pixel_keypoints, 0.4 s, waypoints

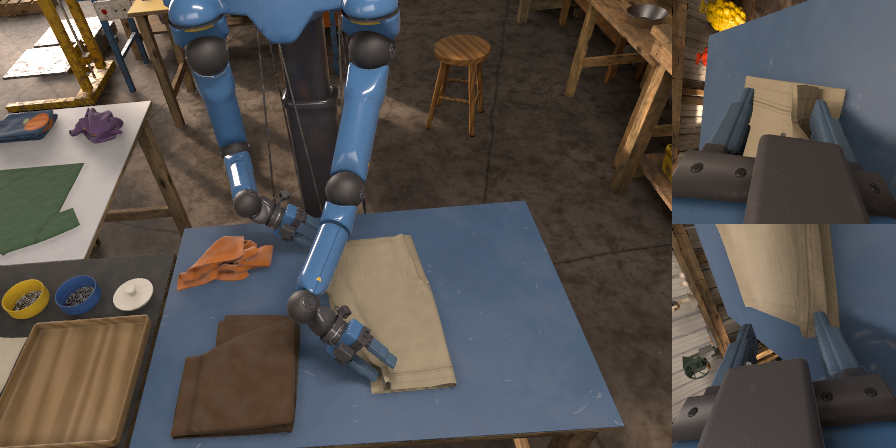R -49 36 1417, 87 41 27, -49 63 60, 60. L 103 323 1119, 78 62 7, -54 61 58, 60. Base. Camera 1911, -8 -70 -71

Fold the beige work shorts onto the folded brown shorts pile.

R431479483476499492460523489 L489647486512713492538692498 B500500500
